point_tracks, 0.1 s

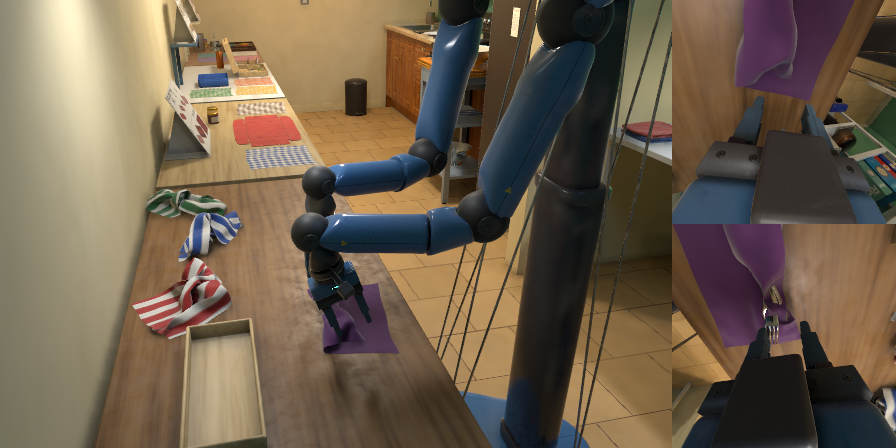R -34 114 1304, 1 91 42, -98 10 -18, 45. L 32 199 1144, 35 82 46, 91 -41 2, 55. Base. Camera 1540, -2 -91 -42
0: (319.1, 225.1, 1.254)
1: (334.1, 270.2, 1.310)
2: (306.7, 273.4, 1.298)
10: (329.8, 274.9, 1.089)
11: (367.5, 313.0, 1.145)
12: (334.0, 328.0, 1.143)
base: (0.000, 0.000, 0.000)

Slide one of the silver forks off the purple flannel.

0: (319.3, 225.5, 1.255)
1: (334.0, 270.5, 1.311)
2: (308.0, 273.6, 1.301)
10: (330.6, 274.8, 1.091)
11: (367.3, 313.6, 1.146)
12: (333.6, 328.0, 1.144)
